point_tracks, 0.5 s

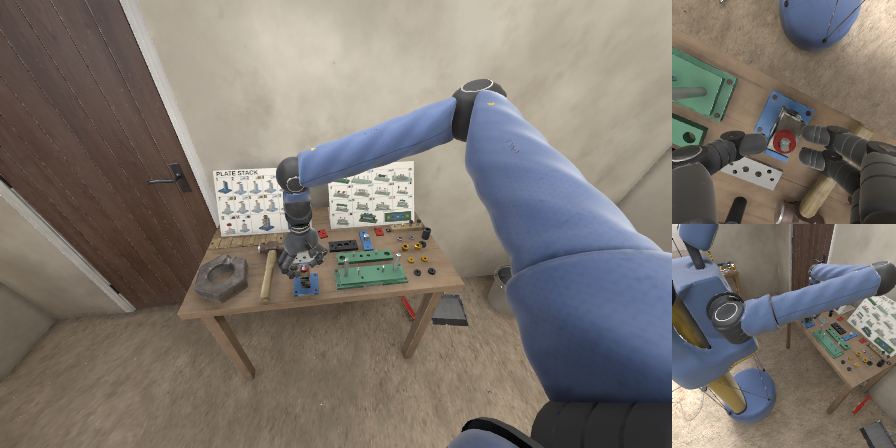R -109 157 779, -1 79 61, -87 29 -40, 38, tips 0 -31 158, 15 29 160, -15 29 161. Base. Head -14 38. Camera 1498, 0 -78 -62
0: (300.9, 242.6, 0.706)
1: (311.1, 265.0, 0.791)
2: (295.7, 271.2, 0.768)
3: (0.000, -0.031, 0.158)
4: (0.015, 0.029, 0.160)
5: (-0.015, 0.029, 0.161)
base: (0.000, 0.000, 0.000)
head: (-0.243, 0.663)

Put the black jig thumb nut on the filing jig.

0: (308.2, 226.4, 0.679)
1: (317.7, 250.9, 0.766)
2: (302.5, 257.7, 0.740)
